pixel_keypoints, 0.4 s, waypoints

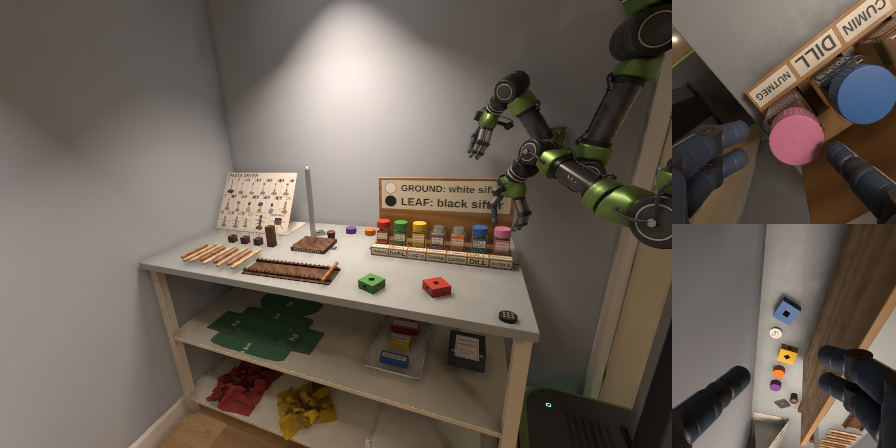R 492 -260 1106, -24 85 48, -14 46 -88, 51, tips 0 -34 145, 12 33 147, -12 34 147. L 544 -4 983, 6 95 31, -41 -26 87, 58, tips 0 40 147, 12 -34 147, -12 -34 147. Base. Camera 478, -6 -95 -31

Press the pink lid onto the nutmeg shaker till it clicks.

R651340500633387504638395496t500500500i500500500m500500500 L669452519656501513673510523t500493498i500505500m500504500 B500500500
